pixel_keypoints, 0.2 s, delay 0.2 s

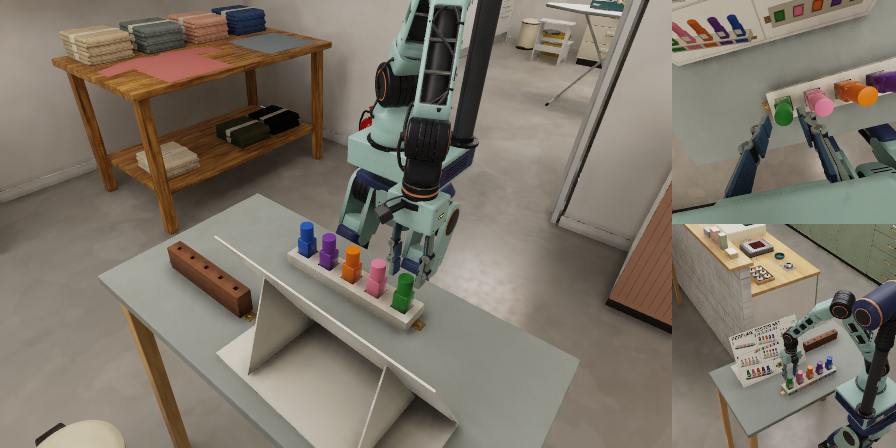R 142 92 864, -2 82 58, -77 -38 52, 47. Base. Camera 701, 2 -81 -58

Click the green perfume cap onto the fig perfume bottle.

R582457460589548463559526464 B500500500
